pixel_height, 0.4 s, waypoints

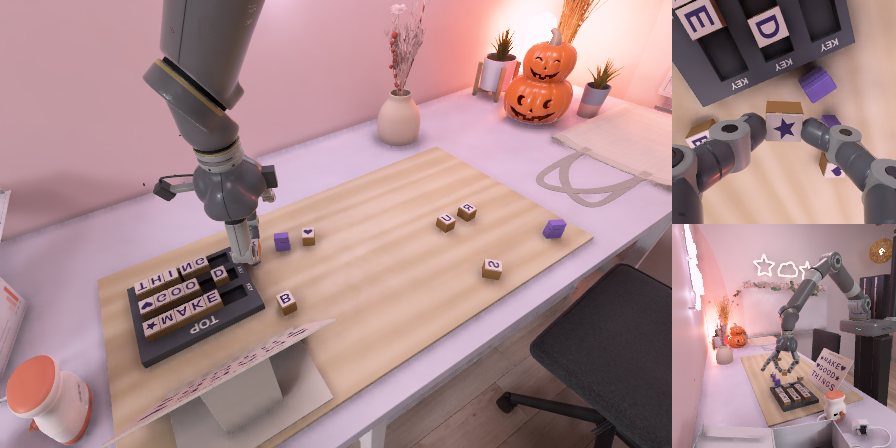R -164 413 428, 0 99 11, -11 -11 99, 24, tips 0 -25 176, 30 109 169, 0 22 178, -30 109 170. Base. Camera 510, -3 66 75, 100 5 0

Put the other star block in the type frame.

R230251079502452501485t500504499i500500500m500493498r500506495 B500500500
